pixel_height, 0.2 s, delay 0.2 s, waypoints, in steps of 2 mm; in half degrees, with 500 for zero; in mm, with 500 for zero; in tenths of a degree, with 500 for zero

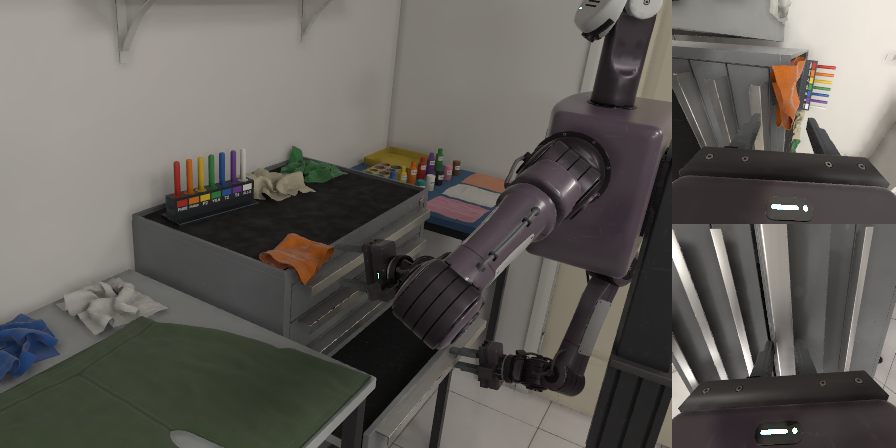R 367 909 1321, -82 20 54, 17 98 -11, 28. L 54 559 1116, -73 24 64, -18 -97 16, 66. Base. Camera 1545, 3 39 92, 100 -7 0

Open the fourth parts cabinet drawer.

R471363319499500499472 L343264493500501500500 B500500500
